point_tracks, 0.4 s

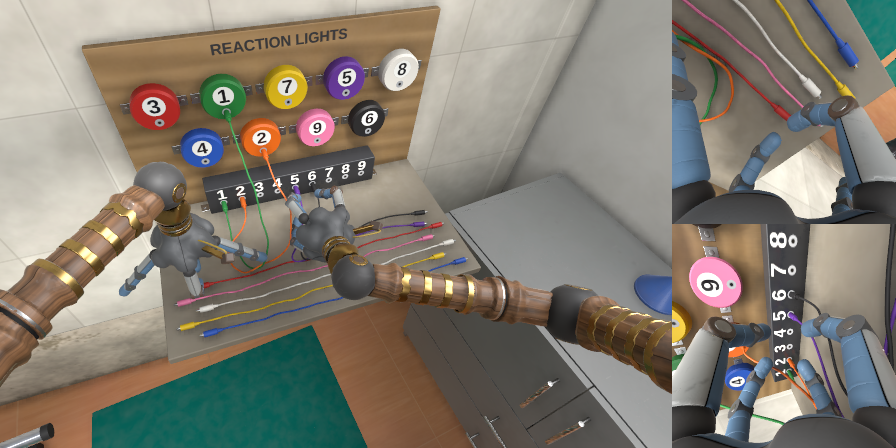R -62 -39 972, -34 -48 81, -61 76 20, 61, tips 0 -37 179, 44 0 178, 0 43 178, -37 0 179. L -305 118 901, -4 64 77, 32 73 -60, 19, tips 0 19 163, 145 0 158, 0 -19 162, -146 0 158. Base. Camera 821, 4 -64 -77
0: (324.8, 231.7, 0.875)
1: (319.2, 193.3, 0.964)
2: (298.8, 219.4, 0.981)
3: (0.000, -0.037, 0.179)
4: (0.044, 0.000, 0.178)
5: (0.000, 0.043, 0.178)
6: (-0.037, 0.000, 0.179)
10: (183.5, 243.5, 0.809)
11: (198.0, 283.6, 0.890)
12: (195.8, 269.3, 0.913)
13: (0.000, 0.019, 0.163)
14: (0.145, 0.000, 0.158)
15: (0.000, -0.019, 0.162)
16: (-0.146, 0.000, 0.158)
base: (0.000, 0.000, 0.000)

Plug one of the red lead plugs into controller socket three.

0: (335.2, 238.3, 0.828)
1: (317.8, 196.9, 0.908)
2: (299.2, 224.2, 0.920)
3: (0.000, -0.038, 0.179)
4: (0.038, 0.000, 0.179)
5: (0.000, 0.038, 0.179)
6: (-0.038, 0.000, 0.179)
10: (183.6, 243.6, 0.809)
11: (198.0, 283.5, 0.890)
12: (195.9, 269.2, 0.913)
13: (0.000, 0.019, 0.162)
14: (0.147, 0.000, 0.156)
16: (-0.145, 0.000, 0.158)
